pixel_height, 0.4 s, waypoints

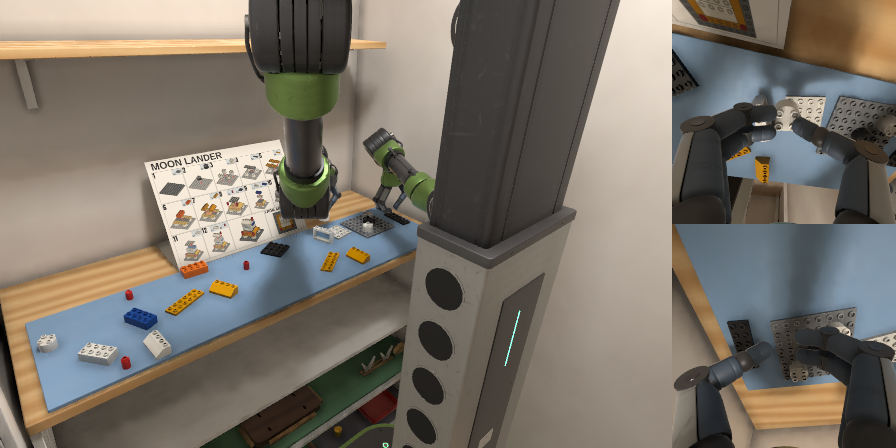R 191 552 1238, 0 100 0, -80 0 -60, 22, tips 0 -20 130, 12 19 131, -12 19 130. L -24 546 1189, -1 100 0, 70 1 72, 14, tips 0 17 130, 12 -15 131, -12 -15 131. Base. Camera 626, 1 44 90, 100 -3 0

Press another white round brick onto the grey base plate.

R390209074t500500500i500500500m500499500 L323214074501501500486t500493496i500504498m500505498 B500500500
